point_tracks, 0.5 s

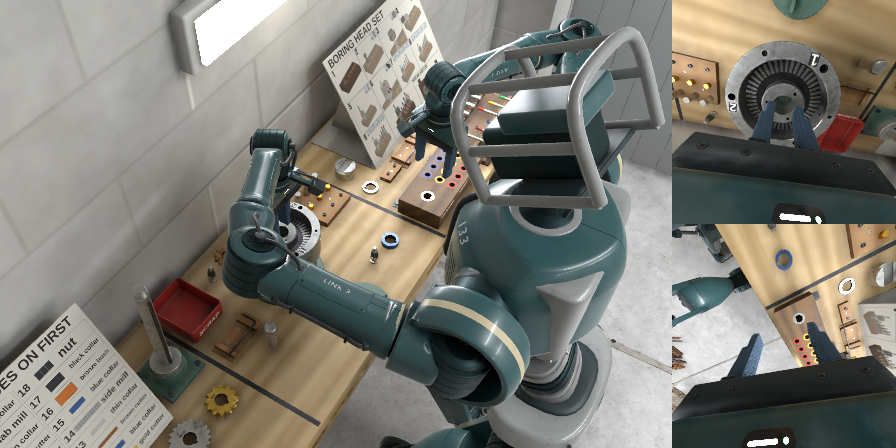R 203 -127 1455, 0 66 76, -71 -53 46, 63. L -112 0 1392, 1 66 75, -52 65 -56, 26. Base. Camera 1219, 0 -65 -76
0: (438.9, 117.8, 1.364)
1: (448.1, 172.1, 1.436)
2: (417.4, 152.4, 1.474)
10: (273.9, 180.7, 1.302)
11: (272.1, 230.6, 1.380)
12: (285.1, 215.8, 1.405)
base: (0.000, 0.000, 0.000)

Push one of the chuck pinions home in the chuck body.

0: (439.1, 117.7, 1.364)
1: (448.1, 172.1, 1.436)
2: (417.4, 152.3, 1.474)
10: (233.2, 185.8, 1.268)
11: (242.3, 235.3, 1.351)
12: (245.7, 211.9, 1.383)
